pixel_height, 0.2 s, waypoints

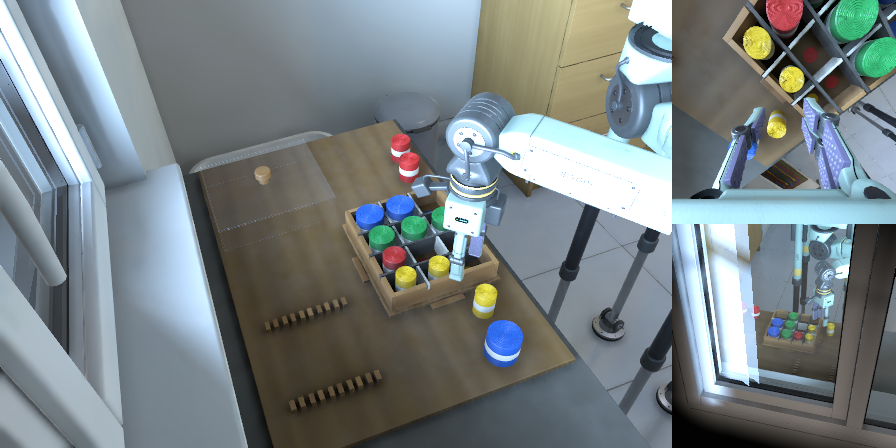R 152 670 587, 0 100 0, 44 0 90, 48. Base. Camera 781, -5 70 71, 100 7 0

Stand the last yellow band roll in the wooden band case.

R483267111500500500500 B500500500
